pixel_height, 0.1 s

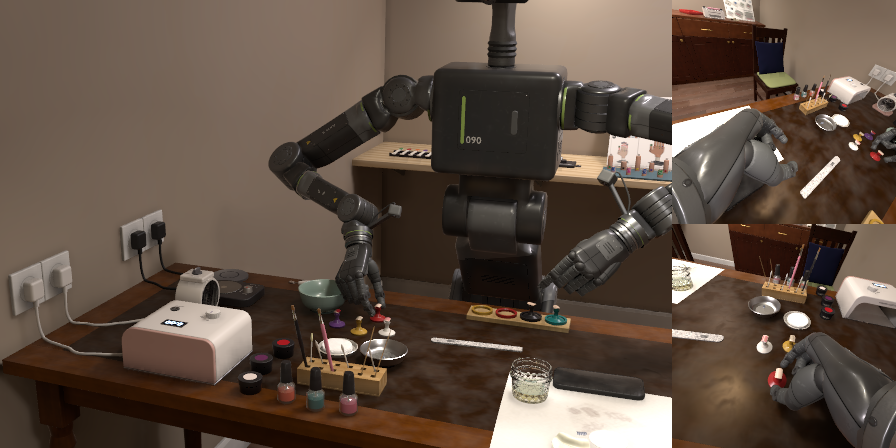R 86 633 1576, 39 89 -23, -50 0 -87, 18, tips 15 23 124, 15 70 126, 7 43 74, -10 41 66, -21 39 59. L 385 491 1349, -58 71 41, 58 0 82, 19, tips 15 -23 124, 16 -71 126, 6 -43 74, -10 -40 66, -21 -38 59. Base. Camera 662, 0 28 96, 100 0 0

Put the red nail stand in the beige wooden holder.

R376309021500500500499t500500500i500500500m500500500r500500500l500500500 L549279171500500500501t500501500i500500500m500500500r500500500l500500500 B500500500
